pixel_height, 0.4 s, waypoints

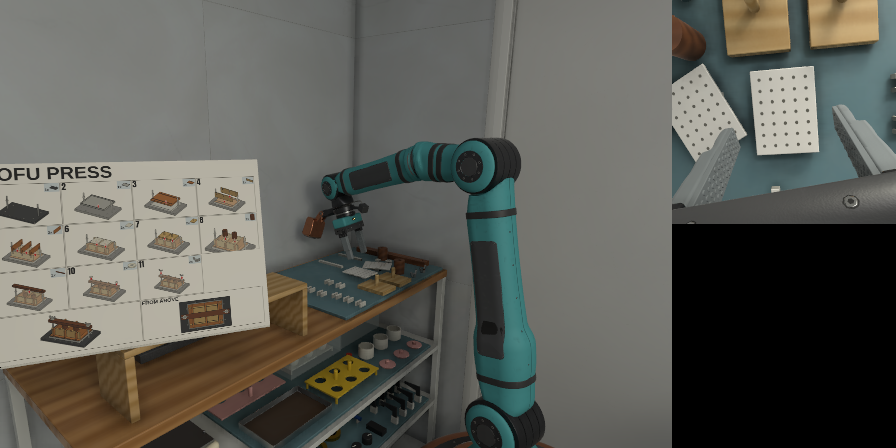R 72 402 1367, 29 94 -18, -53 0 -85, 78. Base. Camera 489, 0 22 98, 100 -1 0

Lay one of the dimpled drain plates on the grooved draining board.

R348264034500516500500 B500500500
